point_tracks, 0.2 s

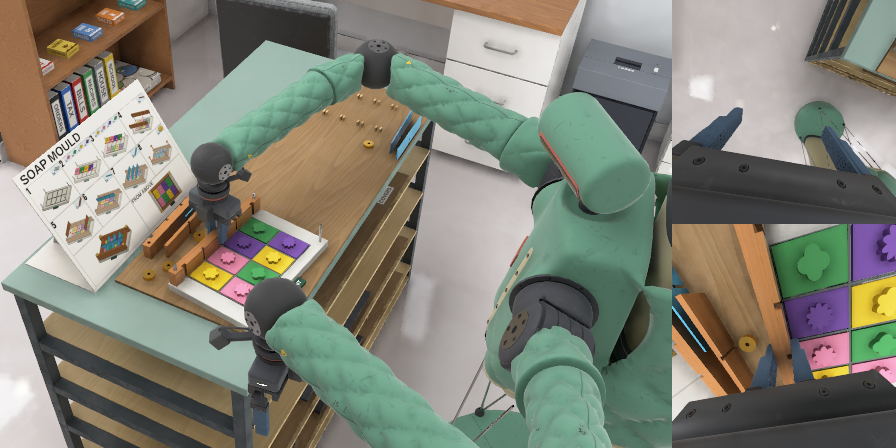R -269 25 1759, -5 73 68, 85 39 -36, 19. L -91 269 1210, -4 73 68, 32 -64 70, 110. Base. Camera 1289, 5 -73 -68
0: (213.1, 194.2, 1.677)
1: (209.2, 230.6, 1.766)
2: (223.0, 237.5, 1.752)
10: (275.8, 347.8, 1.128)
11: (291.3, 363.6, 1.255)
12: (260.2, 429.8, 1.164)
base: (0.000, 0.000, 0.000)

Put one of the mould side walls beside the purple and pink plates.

0: (213.3, 194.6, 1.677)
1: (206.9, 229.6, 1.769)
2: (226.0, 239.2, 1.749)
10: (275.9, 347.8, 1.128)
11: (291.4, 363.7, 1.255)
12: (260.2, 429.9, 1.164)
